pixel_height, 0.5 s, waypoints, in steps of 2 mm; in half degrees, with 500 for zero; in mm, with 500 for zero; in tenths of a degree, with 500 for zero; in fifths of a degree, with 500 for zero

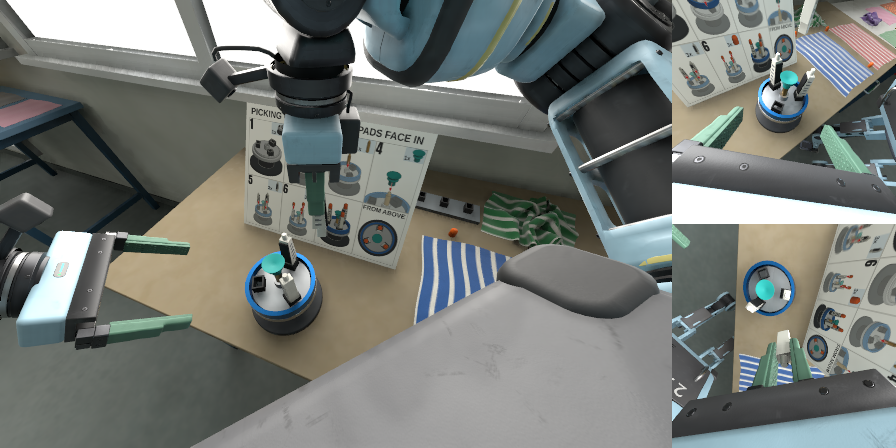R -27 208 217, -4 100 0, -8 0 100, 17. L -218 290 139, 72 62 32, 40 0 -91, 108. Base. Head -25 50. Camera 1279, 0 77 64, 100 0 0

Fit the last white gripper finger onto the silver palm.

R230223530500490502494 L178280494 B500500500 E500500
